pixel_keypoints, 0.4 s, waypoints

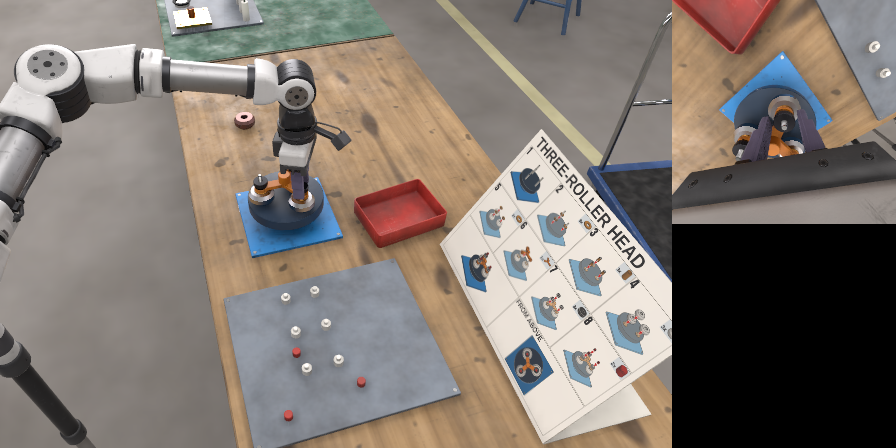R -68 -76 1083, 0 69 72, -15 71 -68, 36. Base. Camera 842, 1 -69 -72

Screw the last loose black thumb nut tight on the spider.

R461366500466430495462451505 B500500500
